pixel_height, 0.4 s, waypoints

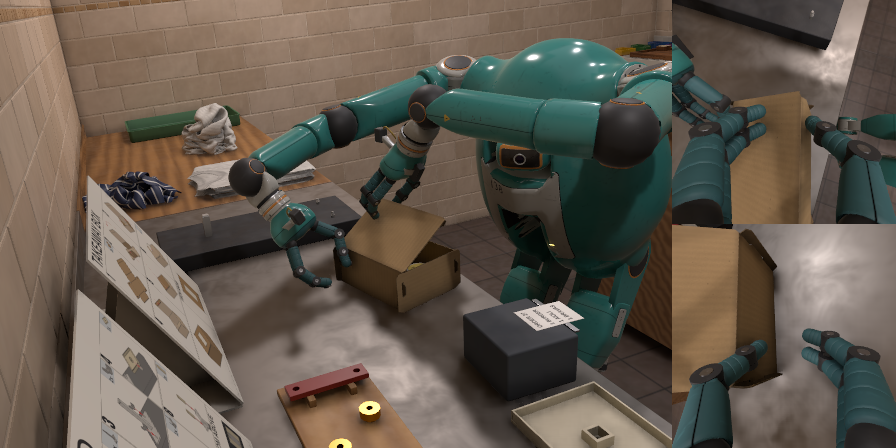R -51 494 1047, 61 75 -26, -74 42 -53, 38, tips 0 -27 145, 12 28 146, -12 28 146. L 54 400 1119, -34 84 42, 80 3 60, 43, tips 0 32 146, 12 -28 146, -12 -28 147. Base. Camera 542, -3 36 93, 100 10 0

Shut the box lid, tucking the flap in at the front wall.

R334270046499500501504t500496501i500500500m500501499 L389214117480499515484t500493499i500500500m500500500 B500500500
